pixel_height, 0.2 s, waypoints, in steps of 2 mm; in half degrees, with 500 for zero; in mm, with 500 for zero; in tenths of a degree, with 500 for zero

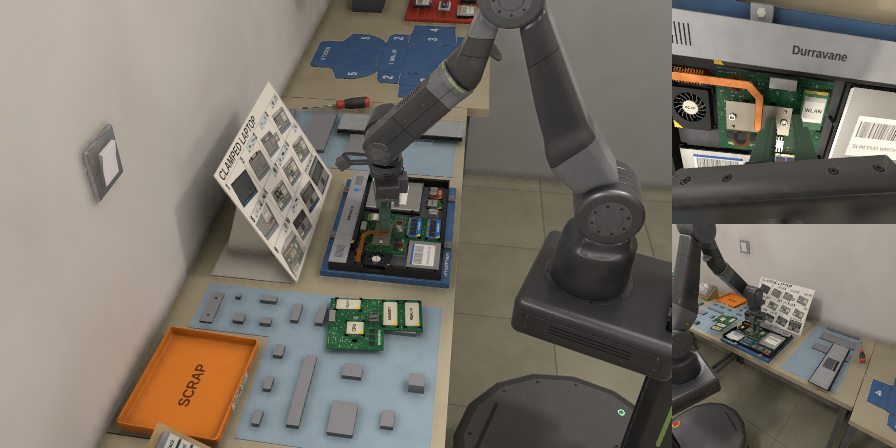R 82 898 1194, 0 100 0, -4 0 100, 17. Base. Camera 1744, -1 60 80, 100 2 0

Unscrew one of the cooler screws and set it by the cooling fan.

R384219423500505500500 B500500500
